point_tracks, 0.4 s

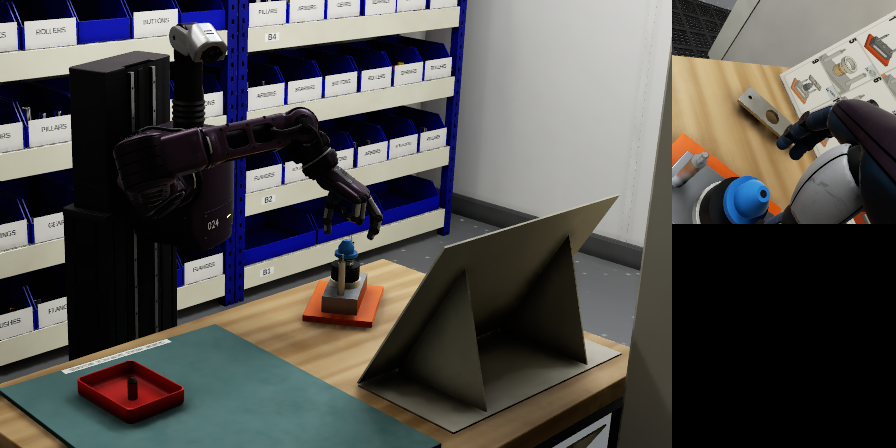R 24 11 1937, -4 95 31, 99 9 -14, 62, tips 13 2 105, 20 76 105, 5 77 105, -9 34 55, -18 33 50. Base. Camera 759, 4 -95 -31
0: (351.7, 162.1, 1.899)
1: (325.4, 227.1, 1.942)
2: (372.4, 231.2, 1.931)
3: (0.013, 0.002, 0.105)
4: (0.020, 0.076, 0.105)
5: (0.005, 0.077, 0.105)
6: (-0.009, 0.034, 0.055)
7: (-0.018, 0.033, 0.050)
base: (0.000, 0.000, 0.000)

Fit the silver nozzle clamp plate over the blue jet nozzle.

0: (383.2, 156.2, 1.887)
1: (355.9, 221.8, 1.930)
2: (403.4, 225.9, 1.918)
3: (0.013, 0.001, 0.105)
